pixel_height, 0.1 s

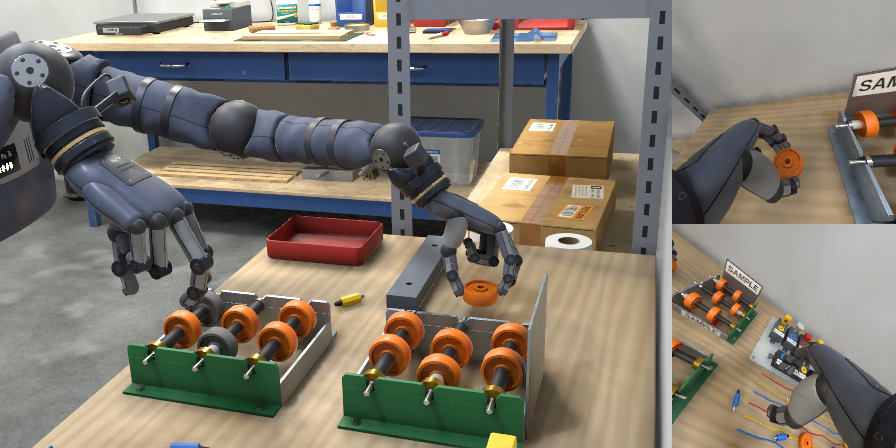R -182 319 750, 0 100 0, 92 0 -40, 54, tips 15 12 124, 24 81 125, 6 81 125, -10 40 66, -21 39 60. L 176 471 1062, 0 92 -40, -100 0 0, 42, tips 15 -18 124, 24 -75 126, 6 -75 125, -10 -40 63, -21 -39 57. Base. Camera 523, -1 33 94, 100 4 0

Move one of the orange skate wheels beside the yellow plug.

R160285204500500500501t500500500i500500500m500500500r500500500l500500500 L457275063500501500485t501488498i500507499m500506499r500500497l501499498
